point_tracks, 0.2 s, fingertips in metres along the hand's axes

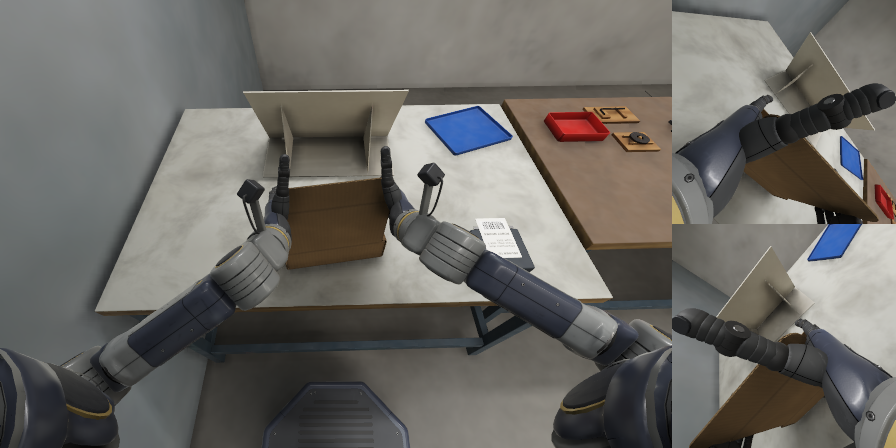R 37 -51 586, -86 -14 49, 50 -42 76, 96, tips 122 1 31, 27 143 97, 4 154 100, -18 152 88, -36 129 78. L -43 -42 580, 74 -30 60, 68 30 -67, 96, tips 122 -2 32, 27 -143 97, 4 -152 103, -17 -146 97, -40 -124 83. Base. Head 0 55. Camera 1461, 0 -57 -82
0: (412.8, 204.0, 0.527)
1: (339.2, 208.7, 0.542)
2: (365.5, 188.0, 0.630)
3 thumb: (0.122, 0.001, 0.031)
4 index: (0.027, 0.143, 0.097)
5 middle: (0.004, 0.154, 0.100)
6 ring: (-0.018, 0.152, 0.088)
7 little: (-0.036, 0.129, 0.078)
10: (259.1, 219.7, 0.508)
11: (332.8, 209.3, 0.541)
12: (296.0, 194.9, 0.620)
13 thumb: (0.122, -0.002, 0.032)
14 index: (0.027, -0.143, 0.097)
15 middle: (0.004, -0.152, 0.103)
16 ring: (-0.017, -0.146, 0.097)
17 little: (-0.040, -0.124, 0.083)
base: (0.000, 0.000, 0.000)
head: (-0.001, 0.960)

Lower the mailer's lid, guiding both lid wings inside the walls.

0: (409.8, 211.2, 0.519)
1: (335.3, 211.9, 0.538)
2: (364.8, 192.1, 0.624)
4 index: (0.027, 0.144, 0.096)
5 middle: (0.004, 0.150, 0.106)
6 ring: (-0.017, 0.144, 0.098)
7 little: (-0.044, 0.124, 0.085)
10: (259.0, 218.1, 0.509)
11: (333.5, 211.3, 0.538)
12: (298.8, 194.9, 0.619)
13 thumb: (0.122, 0.000, 0.032)
14 index: (0.027, -0.143, 0.096)
15 middle: (0.004, -0.153, 0.103)
16 ring: (-0.018, -0.145, 0.097)
17 little: (-0.040, -0.121, 0.088)
head: (-0.002, 0.959)
